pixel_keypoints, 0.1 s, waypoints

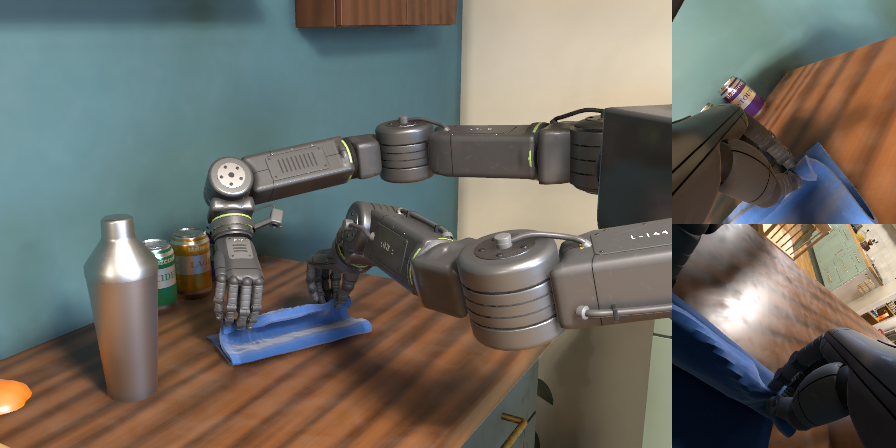R -131 136 1055, -10 97 20, 36 22 -90, 0, tips 12 33 104, 19 46 105, 3 46 105, -10 41 102, -24 42 92. L 0 114 1131, -11 88 47, 46 46 -76, 0, tips 13 -33 103, 16 -47 106, 4 -46 105, -11 -39 103, -23 -41 92. Camera 444, -2 -97 -25

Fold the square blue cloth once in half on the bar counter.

R413539509406657507409663511t503520491i498489495m501493497r500500500l500501500 L507529508500632510495624507t502480491i501514494m500506497r500500500l499499500
